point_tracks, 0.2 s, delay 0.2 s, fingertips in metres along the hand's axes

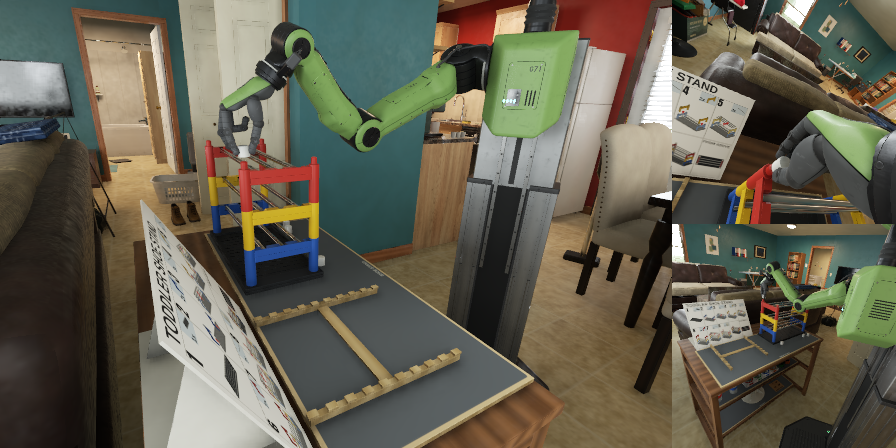R -189 -156 713, -2 94 34, -99 4 -16, 15, tips 15 31 125, 21 60 127, 4 61 128, -10 40 66. Base. Camera 441, 3 -94 -34
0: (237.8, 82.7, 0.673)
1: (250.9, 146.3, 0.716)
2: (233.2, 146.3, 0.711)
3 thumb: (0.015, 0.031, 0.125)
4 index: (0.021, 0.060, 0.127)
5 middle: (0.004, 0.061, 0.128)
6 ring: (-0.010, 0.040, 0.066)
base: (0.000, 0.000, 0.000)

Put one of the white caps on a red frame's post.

0: (238.1, 87.5, 0.671)
1: (247.0, 150.9, 0.714)
2: (236.7, 150.9, 0.710)
3 thumb: (0.015, 0.043, 0.122)
4 index: (0.021, 0.054, 0.126)
5 middle: (0.005, 0.053, 0.125)
6 ring: (-0.010, 0.041, 0.066)
